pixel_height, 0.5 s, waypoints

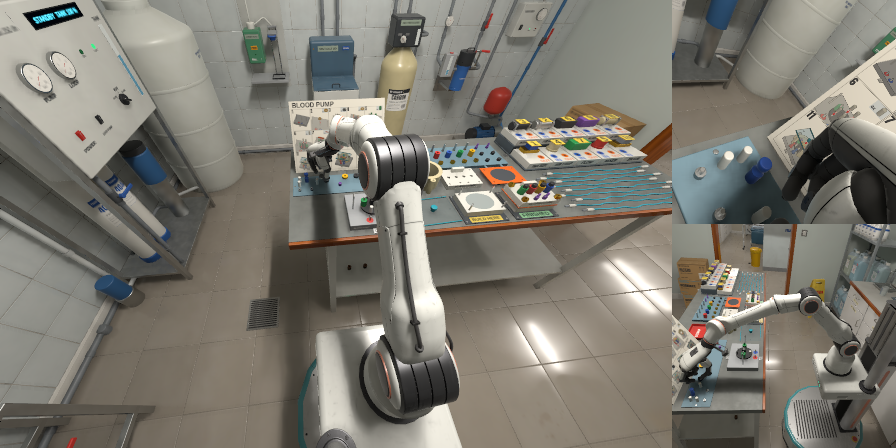R -73 627 791, 0 100 0, -58 0 81, 9, tips 24 45 155, 25 89 156, 9 62 105, -14 57 94, -30 55 84. Base. Camera 671, 0 77 64, 100 0 0

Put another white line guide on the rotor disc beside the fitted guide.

R317180023500501500499t501500499i500500500m500500500r500500500l500500500 B500500500
